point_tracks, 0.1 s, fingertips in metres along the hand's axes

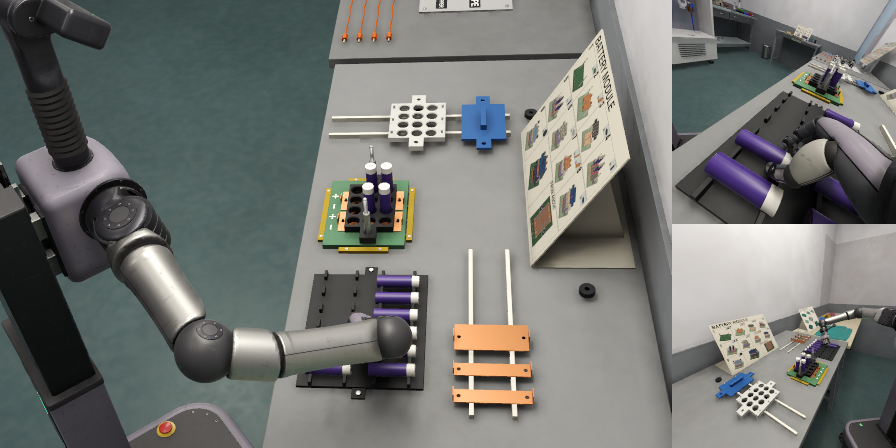R 10 220 1615, -42 64 65, 10 -67 73, 10, tips 12 24 104, 13 56 105, 6 37 61, -8 34 54. Base. Camera 1263, -9 -74 -67
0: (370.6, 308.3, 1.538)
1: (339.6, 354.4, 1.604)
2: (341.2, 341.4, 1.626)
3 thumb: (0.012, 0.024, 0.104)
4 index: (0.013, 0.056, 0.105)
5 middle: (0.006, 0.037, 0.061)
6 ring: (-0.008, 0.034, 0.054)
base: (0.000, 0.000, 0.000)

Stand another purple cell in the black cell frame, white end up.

0: (364.7, 300.6, 1.527)
1: (334.0, 345.2, 1.597)
2: (335.2, 336.4, 1.612)
3 thumb: (0.013, 0.028, 0.104)
4 index: (0.013, 0.054, 0.105)
5 middle: (0.006, 0.037, 0.060)
6 ring: (-0.008, 0.035, 0.052)
